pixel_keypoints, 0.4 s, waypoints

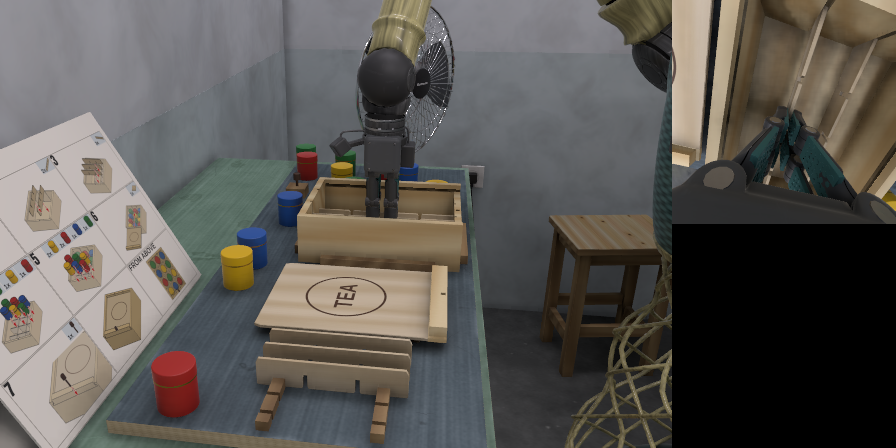R 76 -10 1060, 0 92 39, 16 -38 91, 3. Base. Camera 469, -1 -92 -38

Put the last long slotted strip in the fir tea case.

R547400506544506508545499504
